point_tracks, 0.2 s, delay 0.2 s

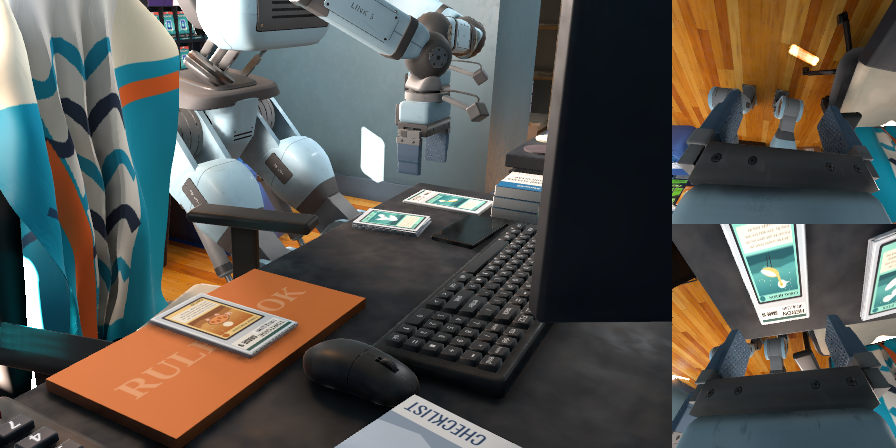R 148 -108 1141, 0 94 33, -53 28 -80, 94. L 185 -208 1361, -1 94 33, -53 28 -80, 94. Camera 341, 1 -94 -33
0: (425.4, 87.9, 1.102)
1: (436.1, 152.9, 1.187)
2: (407.2, 166.4, 1.096)
10: (429.5, 59.4, 1.321)
11: (414.3, 124.6, 1.315)
12: (437.7, 116.0, 1.407)

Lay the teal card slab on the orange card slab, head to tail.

0: (426.1, 110.1, 1.114)
1: (435.8, 172.9, 1.199)
2: (407.7, 187.7, 1.107)
10: (429.6, 59.4, 1.322)
11: (414.3, 124.6, 1.315)
12: (437.8, 116.0, 1.407)
